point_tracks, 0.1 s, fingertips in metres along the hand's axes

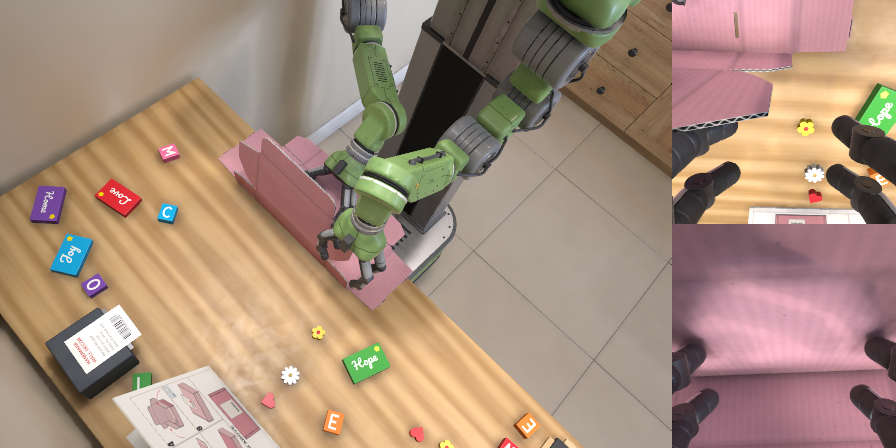R -43 -38 1266, -59 74 33, 70 67 -25, 101, tips 17 -58 146, 18 60 146, -18 54 148, -18 -54 147. L 19 74 1045, -22 53 82, 70 67 -24, 60, tips 18 38 147, 18 -38 146, -18 -38 147, -18 38 147. Base. Camera 1140, 13 -44 -89
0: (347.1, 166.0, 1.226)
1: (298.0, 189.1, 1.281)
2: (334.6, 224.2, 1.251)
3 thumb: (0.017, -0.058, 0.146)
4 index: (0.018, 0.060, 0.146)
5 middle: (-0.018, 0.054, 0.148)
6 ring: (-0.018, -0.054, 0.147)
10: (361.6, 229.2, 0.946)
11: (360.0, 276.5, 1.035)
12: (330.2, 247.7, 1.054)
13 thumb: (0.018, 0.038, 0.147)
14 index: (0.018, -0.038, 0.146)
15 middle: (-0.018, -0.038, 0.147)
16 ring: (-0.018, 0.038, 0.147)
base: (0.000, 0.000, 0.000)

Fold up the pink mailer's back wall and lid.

0: (346.2, 167.3, 1.233)
1: (299.6, 191.9, 1.287)
2: (331.3, 222.6, 1.262)
3 thumb: (0.019, -0.056, 0.146)
4 index: (0.018, 0.057, 0.147)
5 middle: (-0.018, 0.056, 0.147)
6 ring: (-0.018, -0.056, 0.146)
10: (361.0, 230.0, 0.946)
11: (359.7, 277.1, 1.036)
12: (329.7, 248.0, 1.055)
13 thumb: (0.018, 0.039, 0.147)
